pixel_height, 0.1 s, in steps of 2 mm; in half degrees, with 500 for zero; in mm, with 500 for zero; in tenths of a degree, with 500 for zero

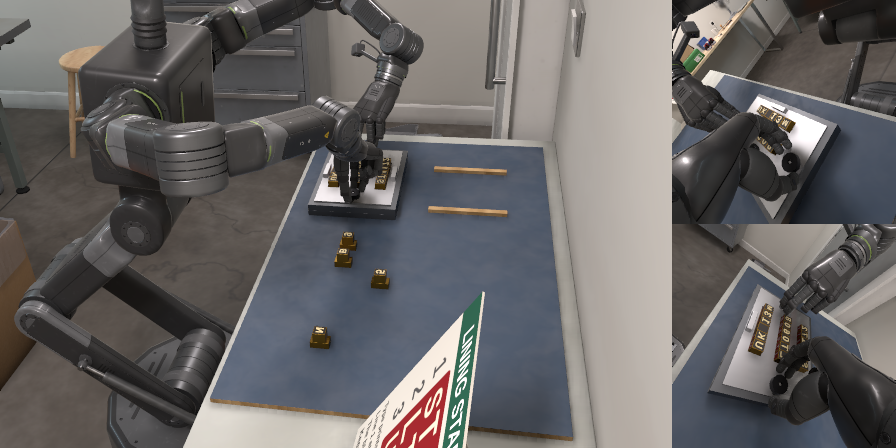R -1 735 1233, 0 100 0, 41 0 91, 33, tips 15 23 124, 24 71 126, 6 71 125, -10 40 66, -22 39 60. L 33 734 1416, 0 100 0, 63 0 78, 33, tips 15 -23 124, 24 -71 125, 7 -71 126, -10 -40 66, -21 -39 59. Base. Camera 1670, -2 55 84, 100 5 0

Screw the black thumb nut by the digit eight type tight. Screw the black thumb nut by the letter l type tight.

R352190468500454500501t500500500i500501500m500499500r500500499l501500499 L366144468499455500501t500501500i500500500m500501500r500500500l500500500 B500500500
